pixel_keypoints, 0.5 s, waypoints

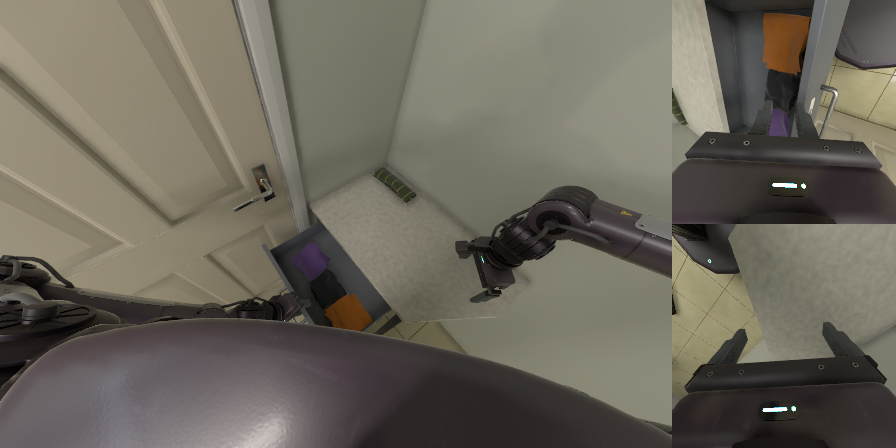R 357 139 596, 0 54 84, 6 -84 54, 110. L -101 251 672, 43 19 88, -68 71 18, 32. Base. Head 9 57. Camera 1530, 0 -54 -84

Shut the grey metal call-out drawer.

R659549500 L401640541434628530441613514 B500500500
